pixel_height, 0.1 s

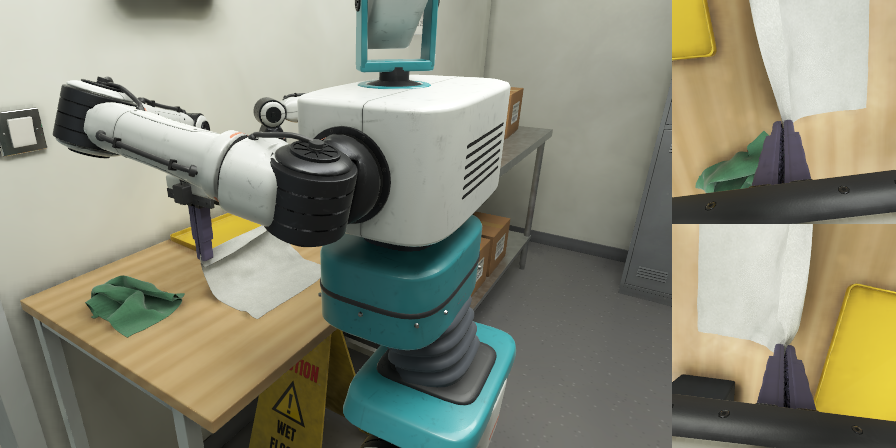R -150 438 1086, 0 100 0, -82 0 57, 2. L -278 438 901, 0 100 -1, 82 -1 -57, 3. Base. Camera 536, 0 38 92, 100 1 0

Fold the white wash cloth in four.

R270225077500500500499 L199259078501500500501 B500500500
